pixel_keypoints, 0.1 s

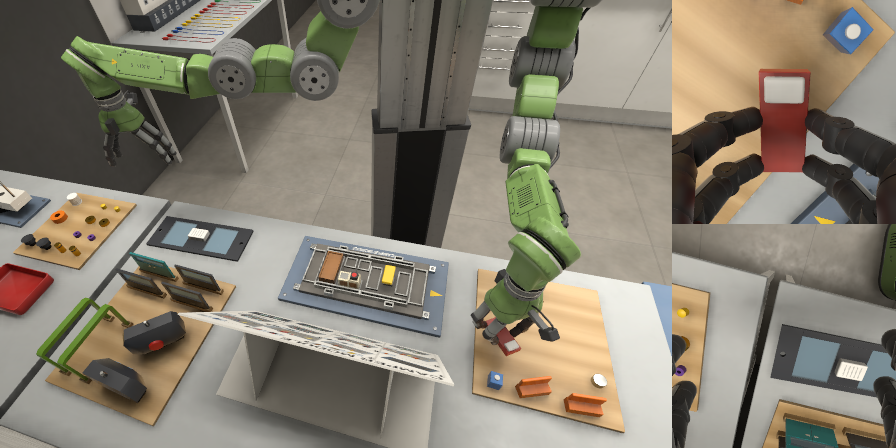R -507 -177 970, 6 67 74, 100 -3 -5, 126, tips 18 -74 147, 18 74 147, -18 74 147, -18 -74 147. L 323 206 735, 6 67 74, -94 28 -17, 26, tips 18 20 146, 18 -22 146, -18 -21 146, -18 21 147. Base. Camera 776, -6 -67 -74

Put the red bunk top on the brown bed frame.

R284338500280400500334396500i500500500m500500500 L656579497633632501648626496t500491497i500512496m500512496r500487496 B500500500
